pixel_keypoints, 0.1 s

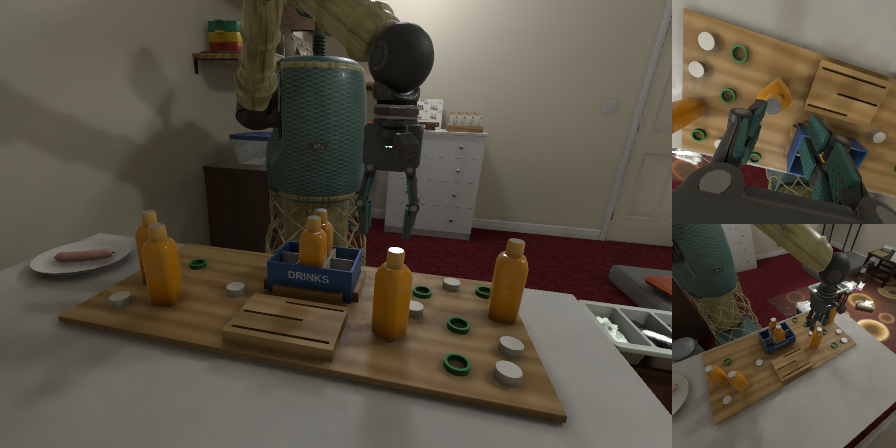R 79 -4 539, -4 94 33, -97 -11 21, 52. Camera 373, 3 -95 -32

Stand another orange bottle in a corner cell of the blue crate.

R566387468583511468535503469
